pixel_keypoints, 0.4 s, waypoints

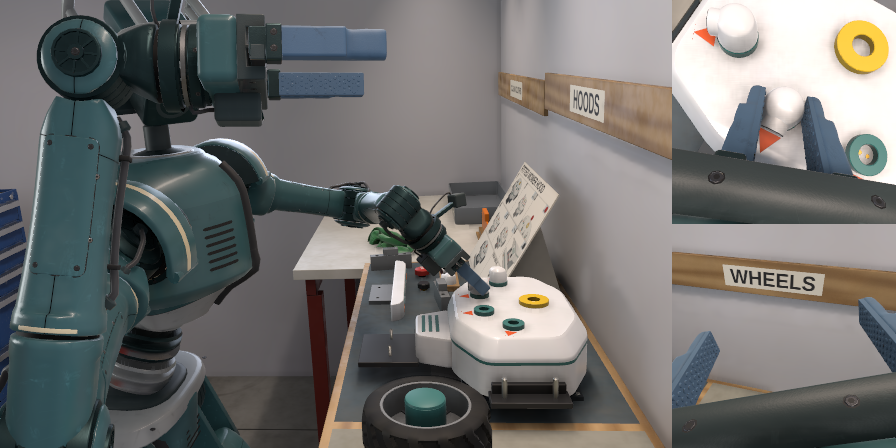R 18 -125 514, 100 -2 9, 9 -2 -100, 110. L 254 106 1157, 71 65 28, 16 24 -96, 30. Base. Camera 550, -7 -97 -24

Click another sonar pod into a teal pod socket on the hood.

R369265500 L595517499648589491633571505 B500500500
